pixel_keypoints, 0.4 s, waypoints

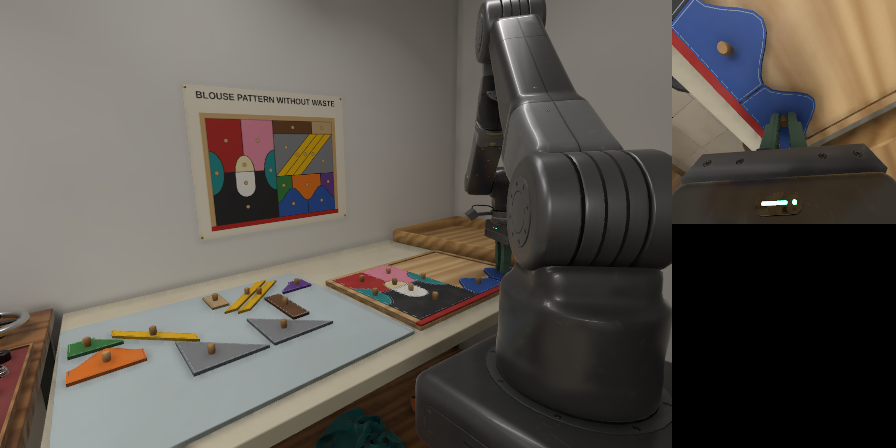R 437 113 907, 4 98 18, -9 -18 98, 12. Base. Camera 1128, -4 -98 -18

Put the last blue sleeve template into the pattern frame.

R667497500670568491660559508
